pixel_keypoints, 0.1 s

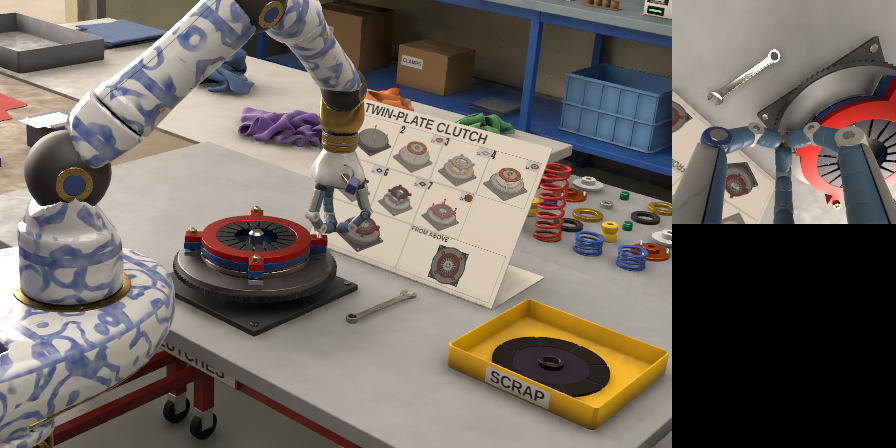R -4 12 1825, -7 93 37, -96 -15 22, 8, tips 0 -12 132, 10 6 131, -11 6 131. Base. Camera 822, 6 -93 -37

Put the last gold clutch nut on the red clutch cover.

R492400511494498514483497509t500504498i493496496m507496496
